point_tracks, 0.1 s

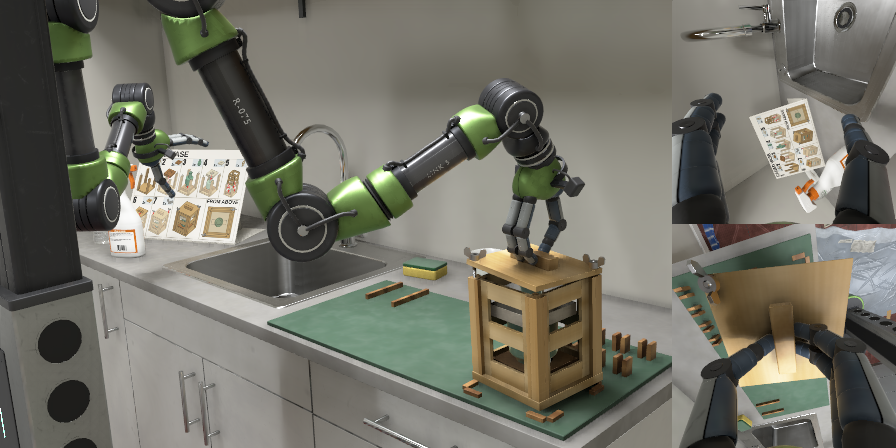R 310 44 1158, -1 98 20, -84 10 -53, 16, tips 0 -16 144, 12 16 146, -12 16 146. L -372 -141 1840, 53 35 77, -50 87 -5, 126, tips 0 75 145, 12 -74 147, -12 -74 147. Base. Camera 559, -5 -97 -23
0: (538.8, 174.9, 1.134)
1: (541.8, 250.1, 1.168)
2: (525.8, 252.8, 1.149)
3: (0.000, -0.016, 0.144)
4: (0.012, 0.016, 0.146)
5: (-0.012, 0.016, 0.146)
10: (149.5, 145.3, 1.747)
11: (169.5, 191.6, 1.836)
12: (199.6, 140.7, 1.843)
13: (0.000, 0.075, 0.145)
14: (0.012, -0.074, 0.147)
15: (-0.012, -0.074, 0.147)
base: (0.000, 0.000, 0.000)

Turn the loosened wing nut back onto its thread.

0: (538.3, 173.0, 1.127)
1: (538.5, 249.1, 1.157)
2: (529.8, 251.0, 1.145)
3: (0.000, 0.009, 0.130)
4: (0.012, -0.005, 0.137)
5: (-0.012, -0.006, 0.136)
10: (149.3, 145.3, 1.747)
11: (169.3, 191.6, 1.836)
12: (199.4, 140.7, 1.843)
